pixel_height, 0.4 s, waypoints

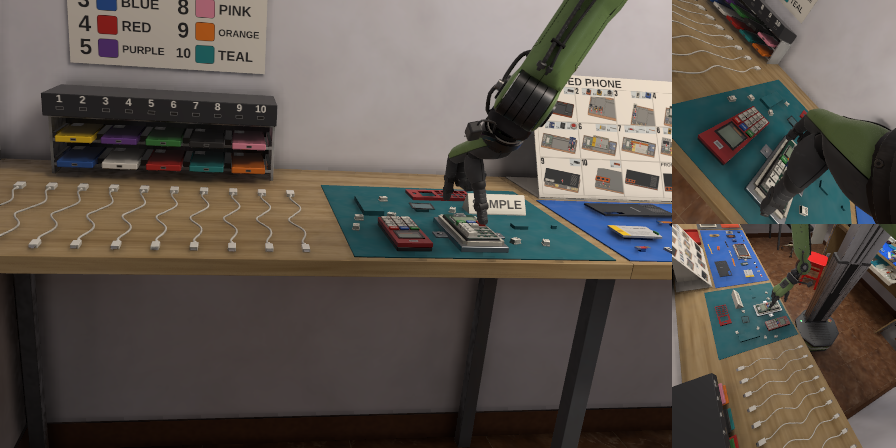R 235 283 1017, 6 99 10, -38 -7 92, 66, tips 15 -8 124, 15 101 125, 6 44 75, -10 40 66. Base. Camera 355, 2 31 95, 100 -7 0

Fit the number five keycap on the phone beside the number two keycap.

R459203071500500503504t500500499i500498499m500499500r500500500 B499500500
